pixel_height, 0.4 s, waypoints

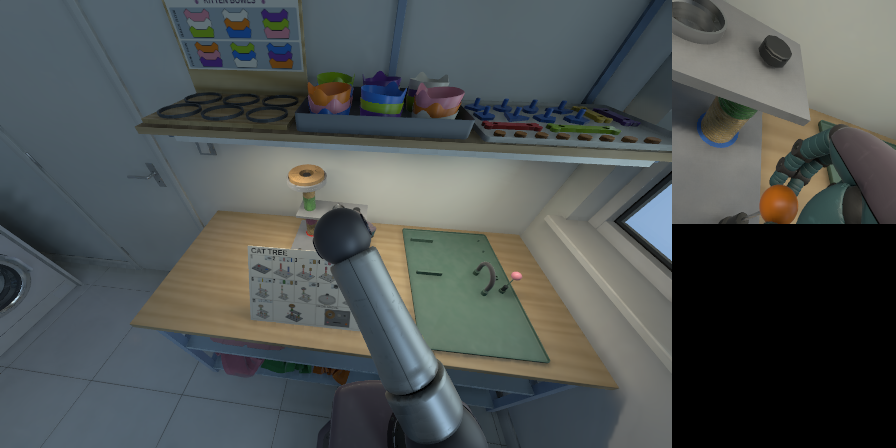R 103 706 645, 0 100 2, 53 -1 85, 26, tips 14 27 124, 24 68 125, 6 68 125, -10 43 56, -22 42 51. Base. Camera 864, 0 69 73, 100 0 0

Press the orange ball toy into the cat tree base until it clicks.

R359240153500500500485t503530488i498484494m499484494r500500500l501499501 B500500500
